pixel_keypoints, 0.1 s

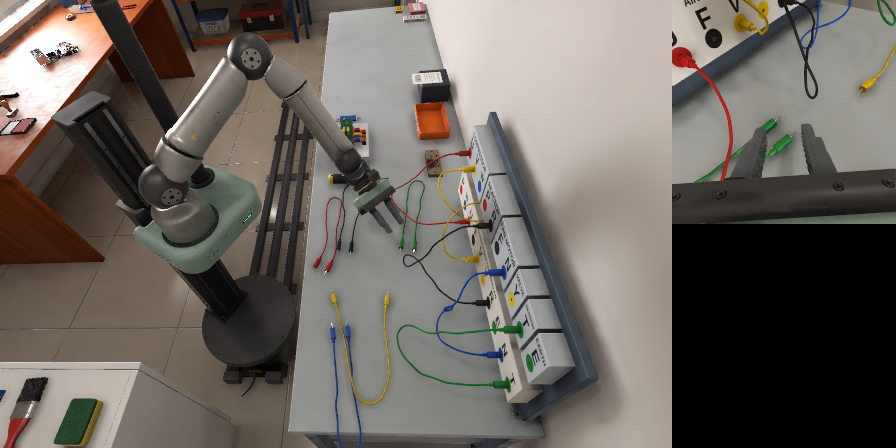R 164 2 1037, 58 81 1, -77 56 -33, 36. Base. Camera 1710, -10 -61 -79

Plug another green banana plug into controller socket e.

R543454515569504508552517514 B500500500
